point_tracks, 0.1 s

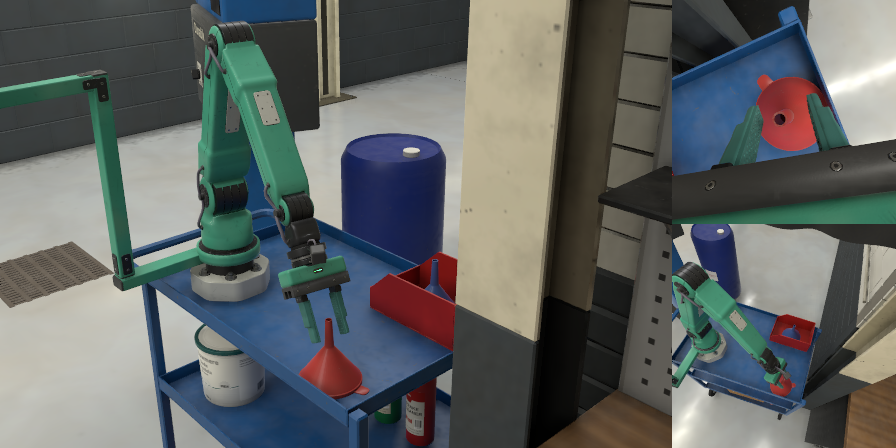R -12 186 1341, 27 96 -5, -86 22 -46, 46. Camera 1661, -2 -92 -40
0: (309.5, 263.5, 1.347)
1: (344.4, 325.2, 1.356)
2: (311.3, 335.9, 1.326)

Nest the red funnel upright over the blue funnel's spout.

0: (311.3, 269.4, 1.346)
1: (346.2, 331.1, 1.356)
2: (313.2, 342.0, 1.325)
